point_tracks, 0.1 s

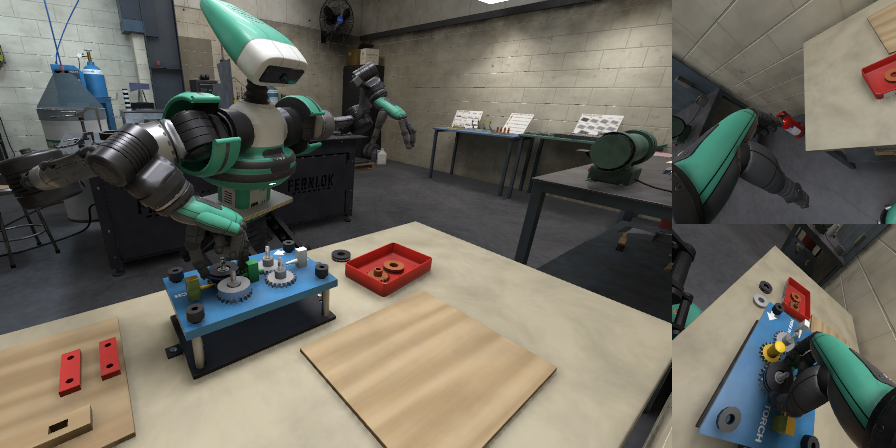R -188 72 544, -3 93 36, 86 -17 48, 27, tips 15 19 124, 14 76 125, 6 45 62, -10 43 56, -22 42 51. L 168 -248 1005, -2 93 36, -87 -19 45, 96, tips 15 12 123, 21 -106 124, 4 -106 125, -13 -107 122, -28 -104 102. Base. Camera 383, 3 -93 -36
0: (214.2, 196.8, 0.500)
1: (207.3, 269.3, 0.532)
2: (236.2, 262.8, 0.555)
3: (0.015, 0.019, 0.124)
4: (0.014, 0.076, 0.125)
5: (0.006, 0.045, 0.062)
6: (-0.010, 0.043, 0.056)
7: (-0.022, 0.042, 0.051)
10: (393.0, 100.8, 0.961)
11: (372.2, 140.9, 1.031)
12: (407.9, 144.1, 0.979)
13: (0.015, 0.012, 0.123)
14: (0.021, -0.106, 0.124)
15: (0.004, -0.106, 0.125)
16: (-0.013, -0.107, 0.122)
17: (-0.028, -0.104, 0.102)
base: (0.000, 0.000, 0.000)

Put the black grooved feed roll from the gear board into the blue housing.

0: (214.5, 200.2, 0.502)
1: (212.4, 271.2, 0.538)
2: (232.2, 266.6, 0.553)
3: (0.016, 0.036, 0.121)
4: (0.017, 0.059, 0.122)
5: (0.006, 0.045, 0.063)
6: (-0.010, 0.044, 0.055)
7: (-0.021, 0.041, 0.051)
10: (393.0, 100.9, 0.962)
11: (372.2, 140.9, 1.031)
12: (408.0, 144.1, 0.979)
